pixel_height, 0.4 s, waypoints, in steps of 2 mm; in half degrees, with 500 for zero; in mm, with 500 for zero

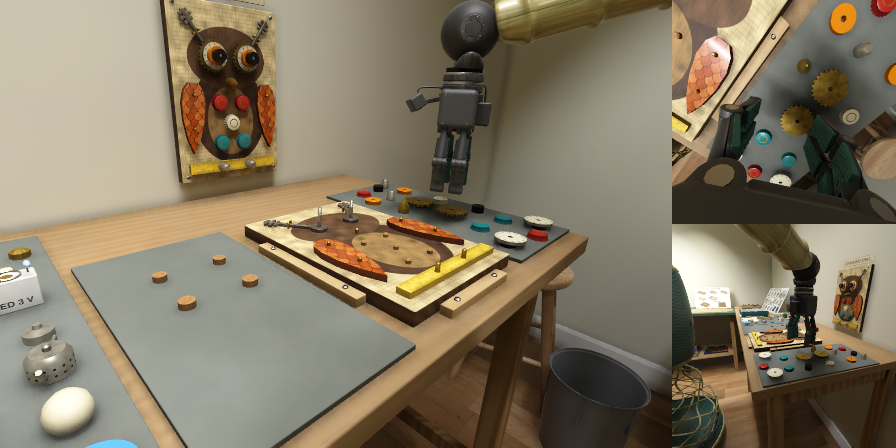R 203 147 657, 0 100 -1, 38 1 92, 68. Camera 1008, 1 34 94, 100 -3 0

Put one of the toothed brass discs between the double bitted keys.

R454180426501491499500
